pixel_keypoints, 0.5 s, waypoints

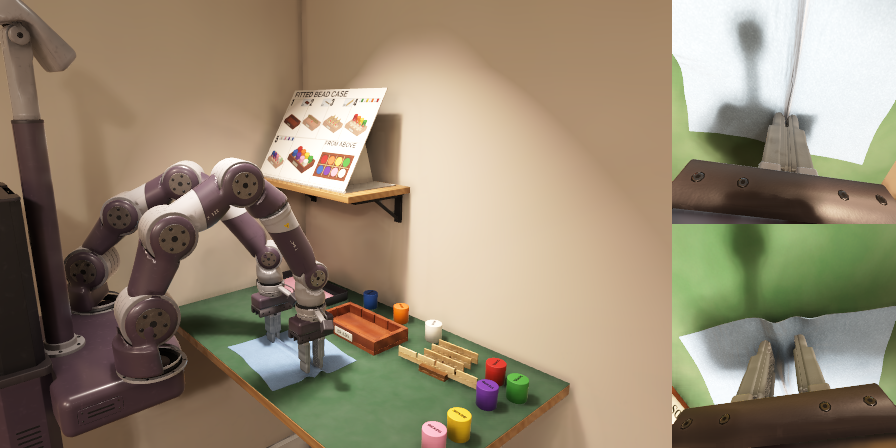R -57 328 1163, 0 97 24, -80 14 -58, 26. L -164 294 1300, 1 97 24, -80 16 -58, 2. Base. Camera 613, 0 -97 -24

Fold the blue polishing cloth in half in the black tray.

R475637501487701505466713498 L435602500434667502440664498 B500500500
